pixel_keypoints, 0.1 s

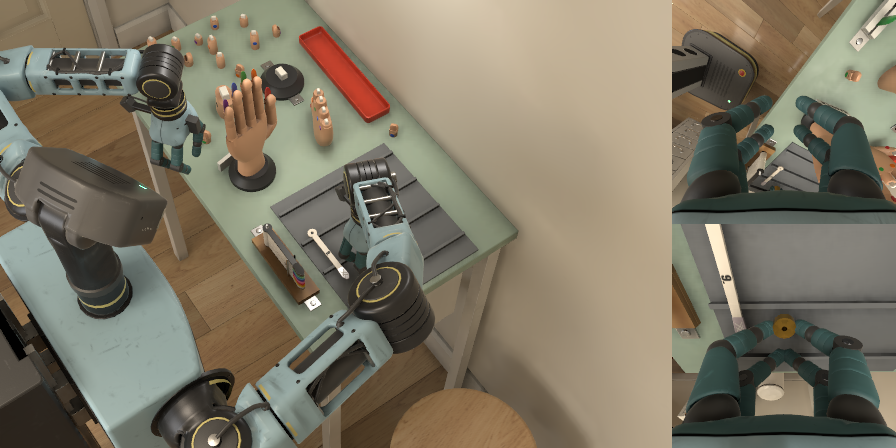R 62 64 1633, 6 59 80, 82 -48 30, 17, tips 18 -16 130, 19 17 131, -19 5 130, -19 -5 130. L -272 -119 1643, 1 53 85, 35 -80 49, 23, tips 19 20 131, 19 -20 131, -19 -20 131, -19 19 131. Base. Camera 2227, -1 -53 -85

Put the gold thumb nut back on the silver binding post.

R527478486525546488533534486t500521490i500467480m500471479r500529479 L335334500t500500500i500500500m500501500r500500500 B500500500
